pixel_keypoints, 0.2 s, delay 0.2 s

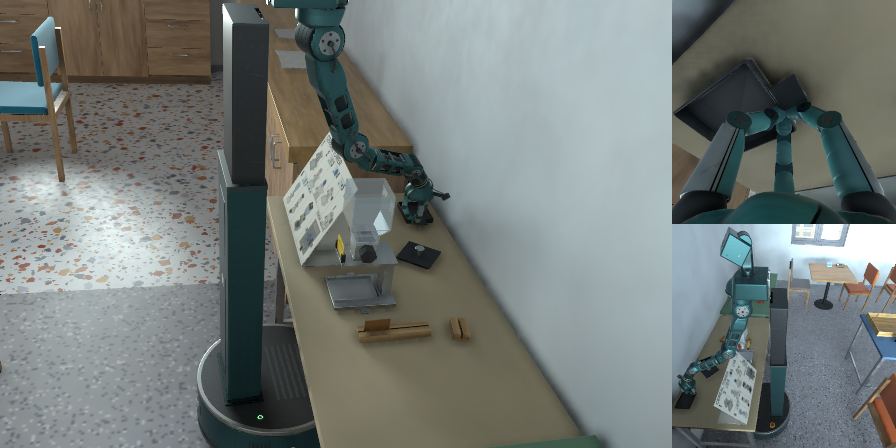R 271 -18 2210, -10 81 57, -76 31 -58, 0, tips 0 -6 151, 9 5 152, -5 3 151. Base. Camera 1114, 8 -85 -51

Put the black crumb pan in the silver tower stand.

R582447499583486505570494493t500530475i460477458m537479459 B500500500
